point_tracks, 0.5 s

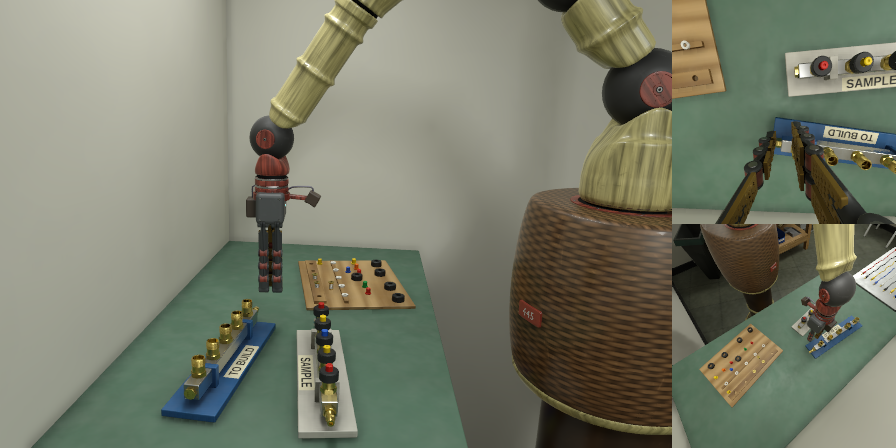R -127 109 1112, -3 97 23, 3 23 -97, 23. Base. Camera 1333, 3 -97 -24
0: (270.6, 219.1, 1.084)
1: (271.3, 274.8, 1.133)
2: (269.5, 282.0, 1.091)
base: (0.000, 0.000, 0.000)

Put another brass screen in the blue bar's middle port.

0: (297.1, 206.8, 1.199)
1: (296.9, 257.7, 1.249)
2: (296.3, 263.8, 1.207)
